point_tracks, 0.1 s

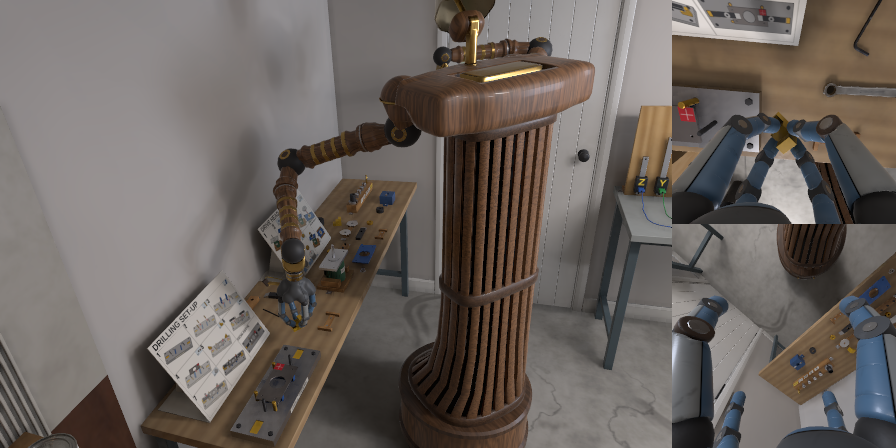R 488 -478 2275, 9 88 46, -94 -8 33, 195, tips 0 -110 179, 109 0 179, 0 109 179, -109 0 179. L -132 339 1751, 3 89 45, -51 -37 78, 19, tips 0 20 178, 22 1 179, 0 -19 179, -22 1 179. Base. Camera 1195, -8 -88 -46
0: (441.3, 93.0, 2.220)
1: (465.1, 119.4, 2.239)
2: (417.7, 119.0, 2.310)
3: (0.000, -0.110, 0.179)
4: (0.109, 0.000, 0.179)
5: (0.000, 0.109, 0.179)
6: (-0.109, 0.000, 0.179)
10: (295.3, 290.7, 1.696)
11: (295.2, 315.9, 1.766)
12: (300.2, 321.8, 1.735)
13: (0.000, 0.020, 0.178)
14: (0.022, 0.001, 0.179)
15: (0.000, -0.019, 0.179)
16: (-0.022, 0.001, 0.179)
base: (0.000, 0.000, 0.000)

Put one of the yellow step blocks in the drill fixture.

10: (295.0, 295.8, 1.665)
11: (294.3, 323.4, 1.724)
12: (299.3, 326.2, 1.709)
13: (0.000, 0.009, 0.172)
14: (0.002, 0.000, 0.169)
15: (0.000, 0.000, 0.169)
16: (-0.002, 0.000, 0.169)
